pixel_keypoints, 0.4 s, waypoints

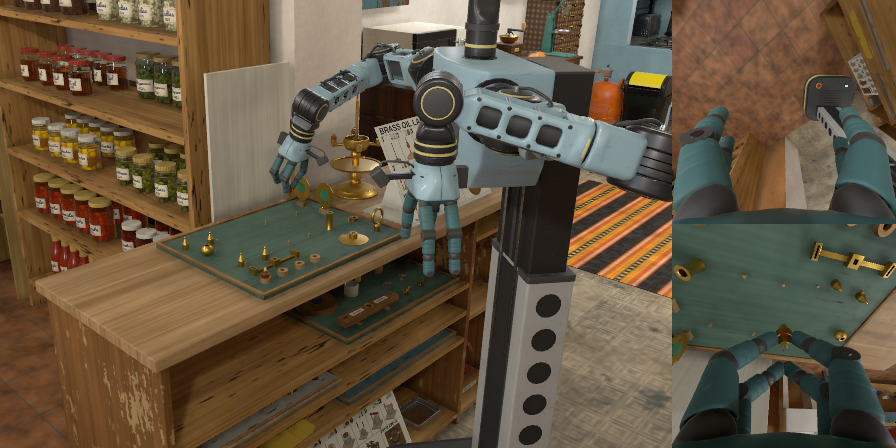R -132 -104 1799, -33 80 50, -50 30 -81, 11, tips 19 -13 130, 19 14 131, -19 5 128, -19 -5 127. L 137 34 1041, -1 93 37, -16 -37 92, 112, tips 19 66 131, 19 -66 131, -19 -66 131, -19 66 131. Base. Camera 751, 1 -93 -37

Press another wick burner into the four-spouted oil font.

R494331572480389565477391570t500525487i499458468m500469476r500531476 L596417500579508500604561500 B500500500
